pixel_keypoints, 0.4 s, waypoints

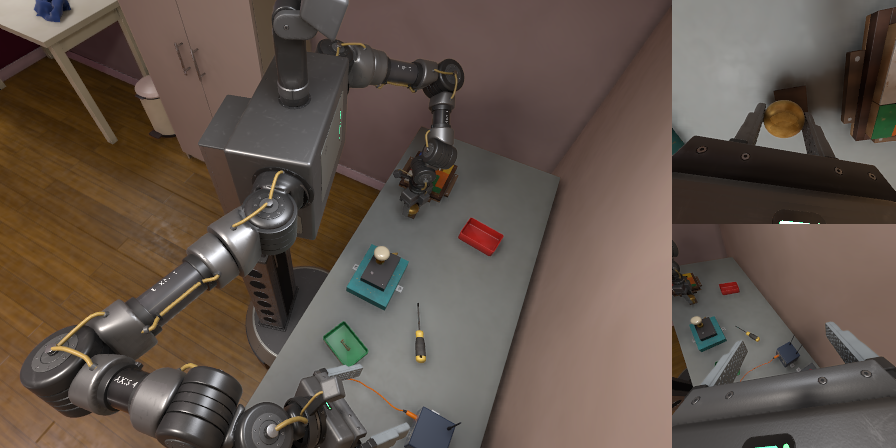R 64 278 617, 79 4 62, 53 47 -71, 110. L 274 -55 1412, -2 56 83, 78 -51 36, 50. Base. Camera 1173, 2 -56 -83

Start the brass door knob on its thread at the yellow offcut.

L582437486582463485570474488 B500500500
